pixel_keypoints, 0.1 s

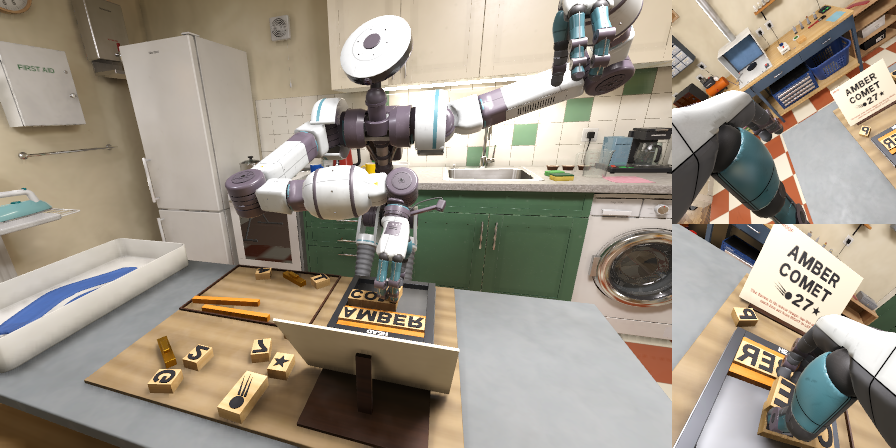R 142 154 748, 3 96 29, -46 27 -85, 40, tips 22 27 153, 29 86 155, 6 87 154. L 441 -283 586, 5 95 32, 31 -32 89, 119, tips 21 14 152, 30 -130 154, 6 -130 154. Base. Camera 1288, -5 -95 -32

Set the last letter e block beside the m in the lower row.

R568524512568587505566599519t501518496i500488497m500495499 L743164500 B500500500
